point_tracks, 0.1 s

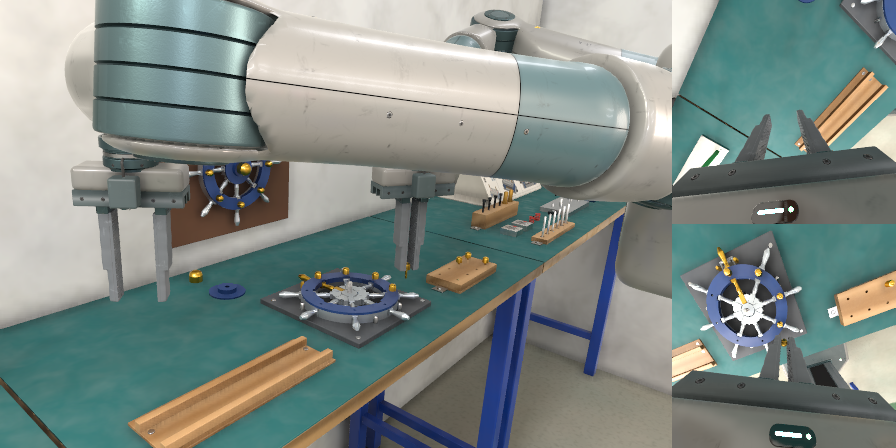R 120 64 891, -4 95 29, 94 -7 33, 12. L -257 86 689, -5 96 29, 100 2 9, 48. Base. Camera 1186, 4 -96 -29
0: (411.3, 191.8, 0.855)
1: (397.3, 261.6, 0.885)
2: (414.1, 259.9, 0.896)
10: (133.1, 200.2, 0.654)
11: (165.8, 289.1, 0.692)
12: (112.3, 288.6, 0.686)
base: (0.000, 0.000, 0.000)

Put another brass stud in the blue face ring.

0: (393.0, 206.5, 0.827)
1: (381.8, 277.6, 0.859)
2: (392.9, 276.5, 0.865)
10: (133.0, 200.2, 0.654)
11: (165.7, 289.0, 0.692)
12: (112.3, 288.6, 0.686)
